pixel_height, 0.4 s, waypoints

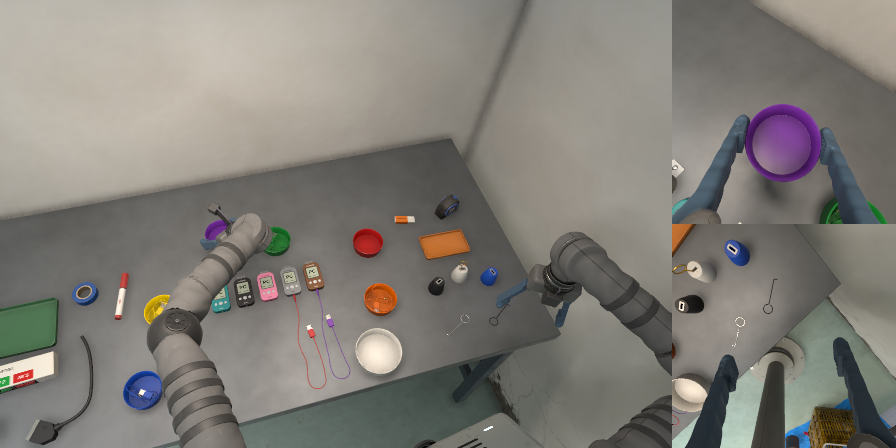R 502 1034 470, 0 100 0, 94 0 -33, 124. L -282 1159 747, -48 74 47, 70 -1 72, 89. Camera 1227, 3 83 56, 100 -4 0

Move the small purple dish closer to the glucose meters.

R529309193500500500500 L239277071499500500494
